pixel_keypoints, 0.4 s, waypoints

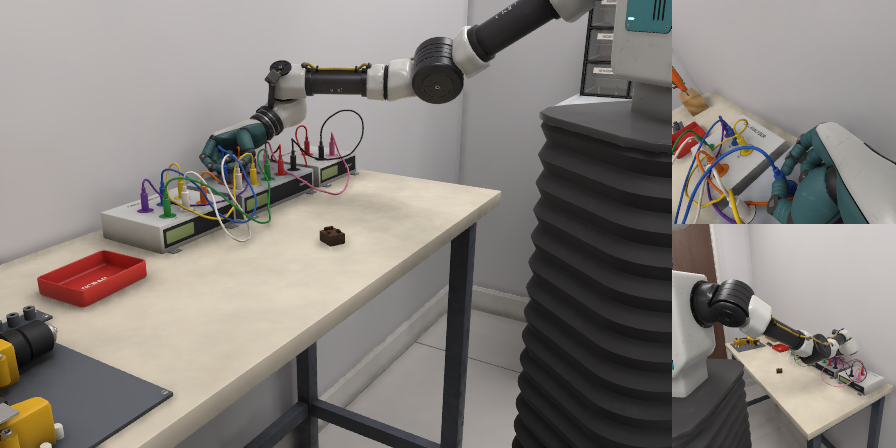R -211 -95 1254, -4 83 -56, -100 -2 4, 0, tips 21 36 108, 19 57 108, 6 45 63, -10 43 56, -22 41 51. Base. Camera 390, -1 -94 -33

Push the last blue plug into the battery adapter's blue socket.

R396354500394425500380425500t499516489i503486490m500500504r500499502l501499502 B500500500
